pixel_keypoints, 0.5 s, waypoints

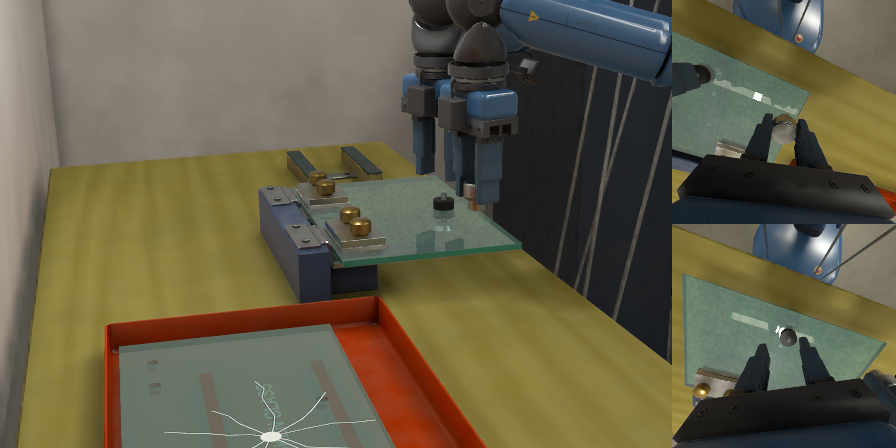R 138 -75 1387, 3 95 30, 67 20 -72, 42. L 169 -41 1246, 3 96 29, 43 25 -87, 33. Base. Camera 454, -3 -96 -30

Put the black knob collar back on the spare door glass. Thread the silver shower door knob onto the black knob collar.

R562259557551379558575392554 L620282562631425568607418553 B500500500
